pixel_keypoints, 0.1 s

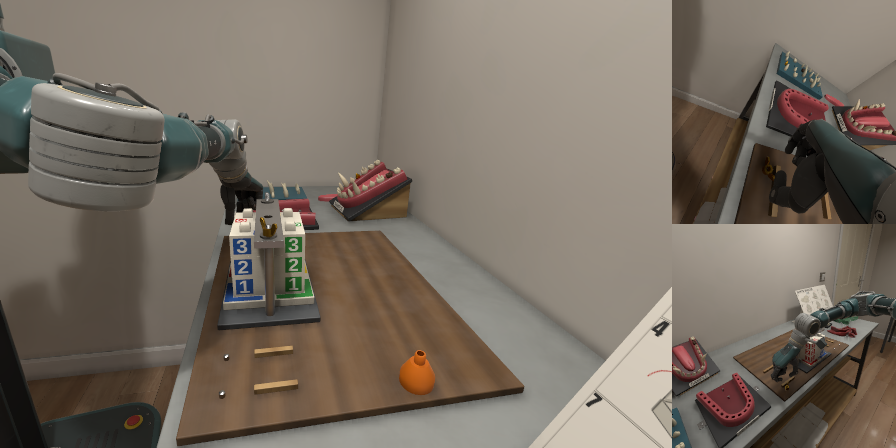R -226 -4 784, -6 94 33, 7 -33 94, 15, tips 17 25 107, 17 68 107, 6 43 74, -10 40 66, -21 39 60. Camera 1151, 5 -94 -34

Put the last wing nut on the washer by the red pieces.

R399432510398514505404504513t500500499i500500500m500500500r500500499l500500500
